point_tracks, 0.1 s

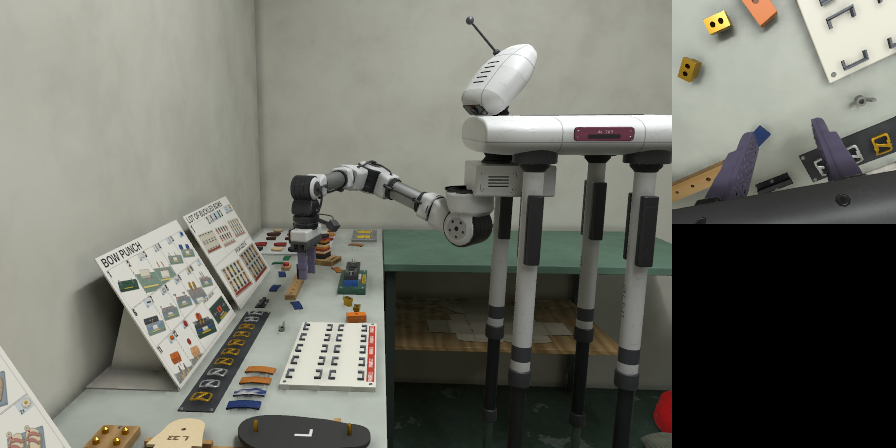R -76 127 1453, 1 98 19, -30 18 -94, 53. Base. Camera 516, -1 -98 -18
0: (305.2, 226.4, 1.431)
1: (311.0, 267.2, 1.487)
2: (301.4, 274.4, 1.419)
base: (0.000, 0.000, 0.000)

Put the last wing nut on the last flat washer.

0: (290.9, 232.1, 1.374)
1: (296.4, 274.4, 1.430)
2: (287.1, 282.2, 1.361)
